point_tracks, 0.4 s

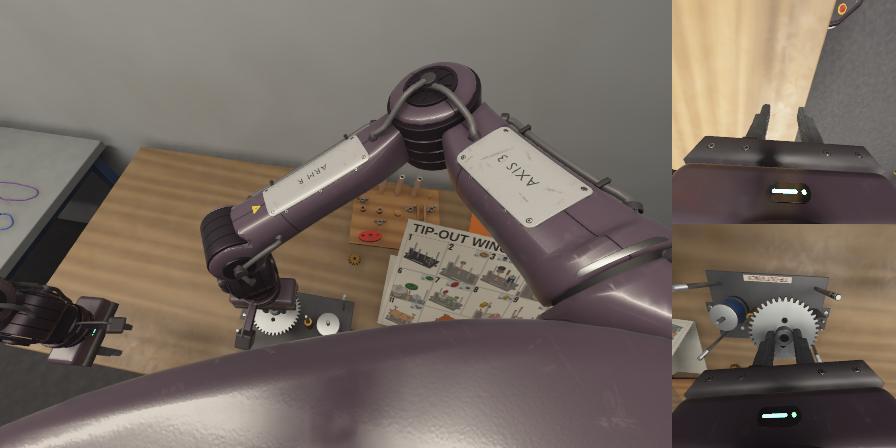R -128 174 618, 0 50 87, -100 -3 2, 25. L -449 239 614, 0 50 87, -9 86 -49, 39. Base. Head -10 60. Camera 1615, 0 -50 -87
0: (261.5, 288.4, 0.514)
1: (284.6, 306.6, 0.618)
2: (262.8, 305.8, 0.618)
10: (74.2, 327.1, 0.510)
11: (111.8, 353.5, 0.600)
12: (124.6, 323.5, 0.629)
base: (0.000, 0.000, 0.000)
head: (-0.174, 1.047)

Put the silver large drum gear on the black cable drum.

0: (262.6, 290.1, 0.521)
1: (279.4, 307.5, 0.625)
2: (269.7, 307.1, 0.625)
10: (74.1, 327.4, 0.510)
11: (111.7, 353.8, 0.599)
12: (124.5, 323.8, 0.628)
